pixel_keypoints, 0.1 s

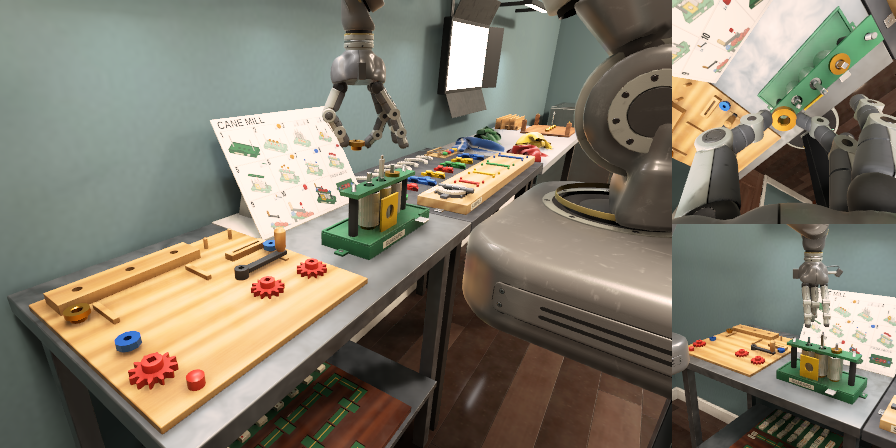R 45 -188 868, 0 93 37, 100 -2 7, 28, tips 0 -27 175, 30 94 176, 0 25 178, -30 96 176. Base. Camera 384, 0 -93 -37

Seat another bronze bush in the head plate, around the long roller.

R540277521530363521545363519t500519493i500500500m500471488r500500500 B500500500
